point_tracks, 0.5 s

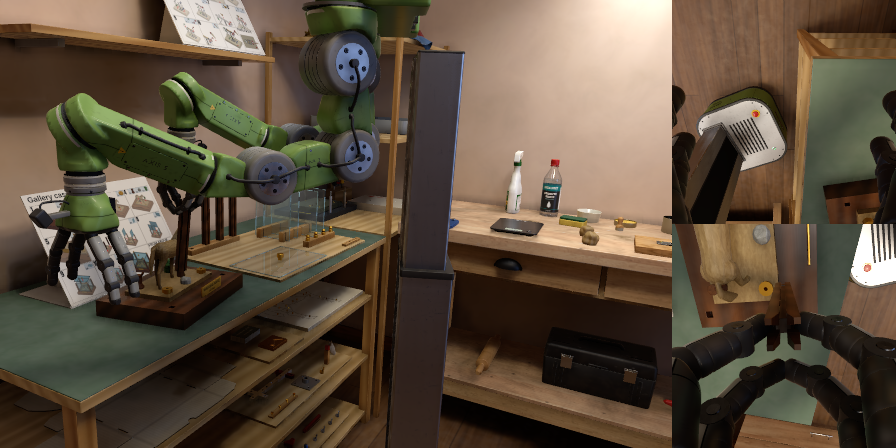R -354 -39 1246, -10 94 33, 94 20 -28, 13, tips 18 -14 146, 18 14 146, -18 5 145, -18 -4 145. L -392 96 879, -4 97 23, -88 -14 46, 126, tips 18 74 147, 18 -74 147, -18 -74 147, -18 74 147. Base. Camera 1356, 4 -97 -23
0: (180.3, 154.4, 1.207)
1: (173.6, 204.7, 1.251)
2: (185.9, 207.4, 1.242)
3: (0.018, -0.014, 0.146)
4: (0.018, 0.014, 0.146)
5: (-0.018, 0.005, 0.145)
6: (-0.018, -0.004, 0.145)
10: (86.2, 209.8, 0.852)
11: (61.9, 274.4, 0.913)
12: (122.9, 291.8, 0.846)
13: (0.018, 0.074, 0.147)
14: (0.018, -0.074, 0.147)
15: (-0.018, -0.074, 0.147)
16: (-0.018, 0.074, 0.147)
base: (0.000, 0.000, 0.000)

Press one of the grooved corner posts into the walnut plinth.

0: (158.8, 175.6, 1.170)
1: (159.4, 228.1, 1.211)
2: (167.4, 229.1, 1.206)
3: (0.018, 0.012, 0.132)
4: (0.018, -0.023, 0.123)
5: (-0.018, -0.028, 0.120)
6: (-0.018, 0.030, 0.120)
10: (86.1, 209.9, 0.851)
11: (61.9, 274.5, 0.913)
12: (123.0, 292.0, 0.846)
